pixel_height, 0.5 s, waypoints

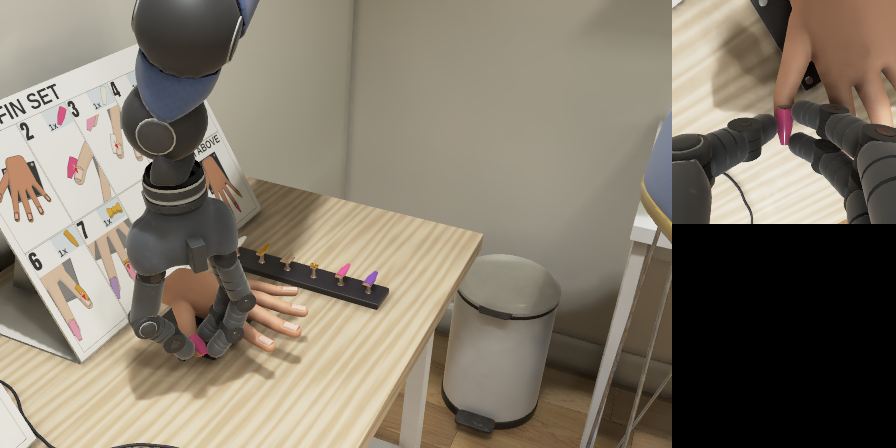R -131 539 692, 5 100 7, 87 -8 49, 9, tips 0 -17 177, 15 15 178, -15 15 178. Base. Camera 599, 2 49 87, 100 -4 0

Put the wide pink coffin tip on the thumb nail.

R197337060500500500507t500497500i500503500m500503500 B500500500
